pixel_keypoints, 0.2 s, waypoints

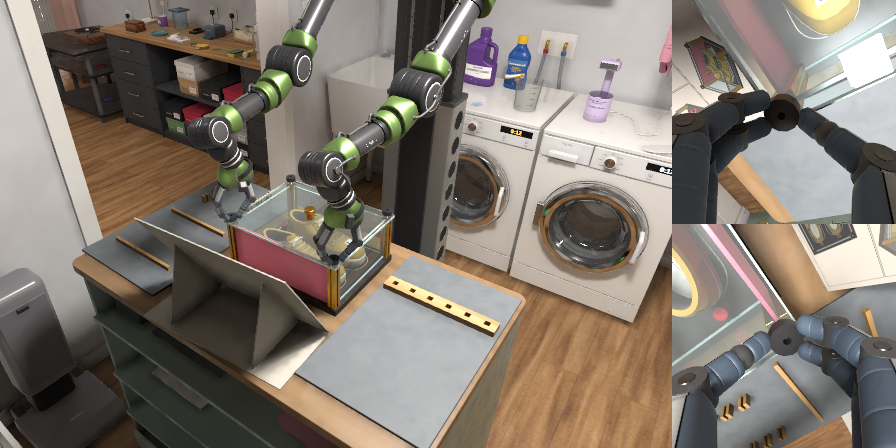R -270 -28 1341, -16 86 48, -87 10 -48, 19, tips 0 -18 145, 12 18 146, -12 18 146. L -2 75 1188, -18 84 51, 94 -1 35, 19, tips 0 18 144, 12 -19 147, -12 -16 146. Base. Camera 1748, 0 -83 -55

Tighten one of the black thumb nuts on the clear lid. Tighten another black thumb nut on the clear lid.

R399423492401485493392482506t500506498i500495498m500495499 L508486491503549492493545506t500492497i500510497m500505499 B500500500
